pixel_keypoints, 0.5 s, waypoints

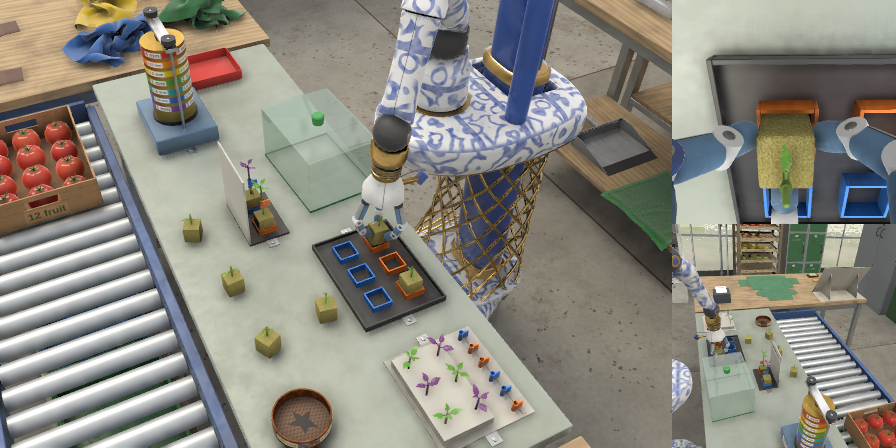R 89 10 1499, -7 73 68, -8 68 -73, 35, tips 0 -25 146, 23 14 146, -21 12 145. Base. Camera 1105, 0 -72 -70

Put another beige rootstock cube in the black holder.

R542449502540500500539520508t500502500i498498499m504498499 B500500500
